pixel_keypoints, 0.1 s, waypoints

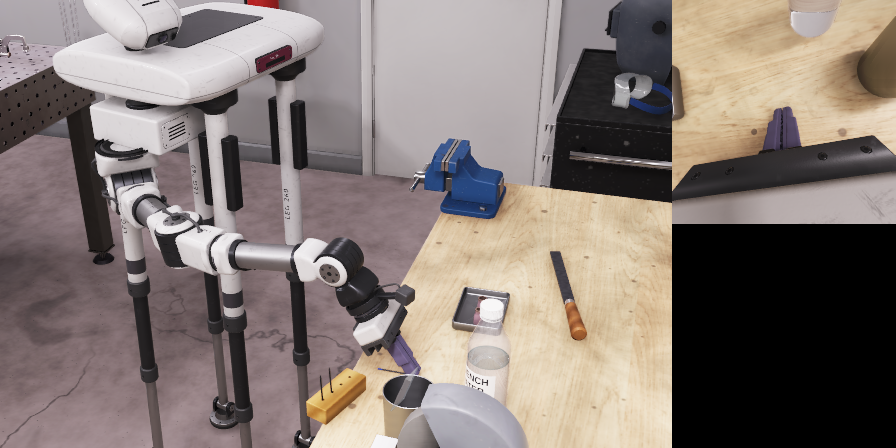R 128 244 1494, 55 81 20, -34 44 -83, 1. Camera 1822, -2 -89 -46

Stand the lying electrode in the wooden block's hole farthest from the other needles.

R530618498573695494570703496
